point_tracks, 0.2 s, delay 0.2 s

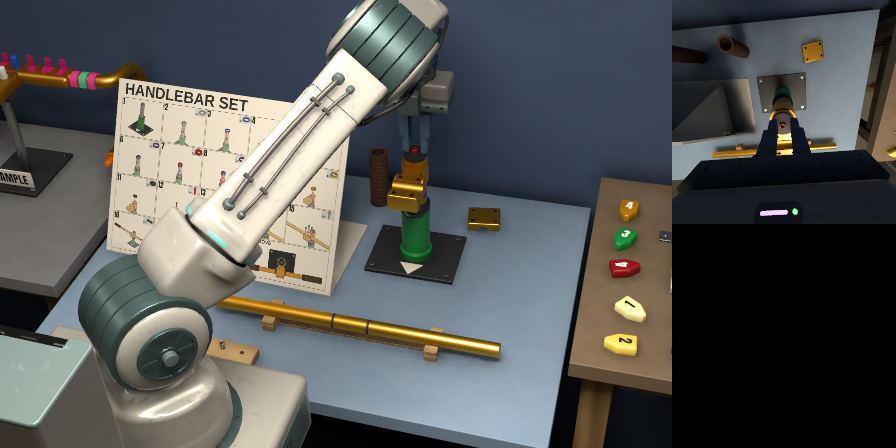R 125 -126 1500, 7 78 63, 95 13 -28, 17. Base. Camera 1860, -6 -78 -63
0: (413.5, 74.6, 1.425)
1: (403.5, 140.7, 1.506)
2: (427.1, 143.4, 1.495)
base: (0.000, 0.000, 0.000)

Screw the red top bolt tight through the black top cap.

0: (412.8, 74.5, 1.426)
1: (408.2, 141.3, 1.504)
2: (421.1, 142.8, 1.498)
